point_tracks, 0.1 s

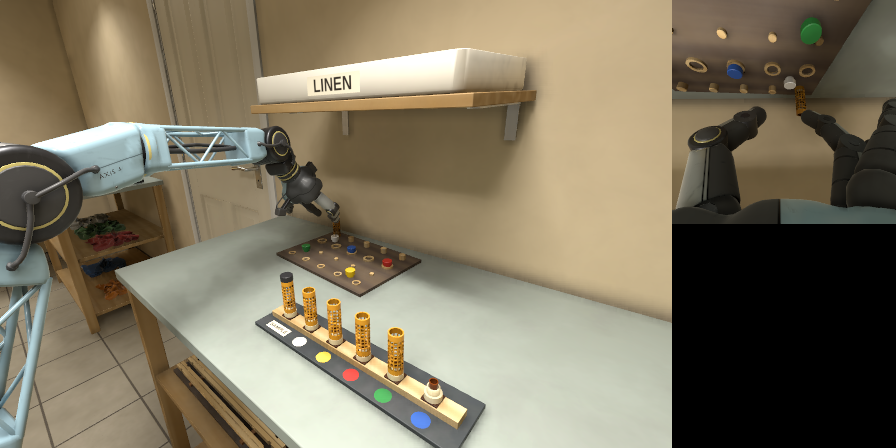R -33 -30 983, 45 54 71, -72 -25 65, 47, tips 0 -36 176, 30 124 157, 0 34 178, -30 125 157. Camera 416, -5 -94 -33
0: (301.7, 187.0, 0.898)
1: (331.8, 215.3, 0.961)
2: (315.5, 209.9, 1.005)
3: (0.000, -0.036, 0.176)
4: (0.030, 0.124, 0.157)
5: (0.000, 0.034, 0.178)
6: (-0.030, 0.125, 0.157)

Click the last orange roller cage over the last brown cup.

0: (311.3, 185.5, 0.941)
1: (337.9, 211.6, 1.013)
2: (320.1, 207.2, 1.051)
3: (0.000, -0.037, 0.176)
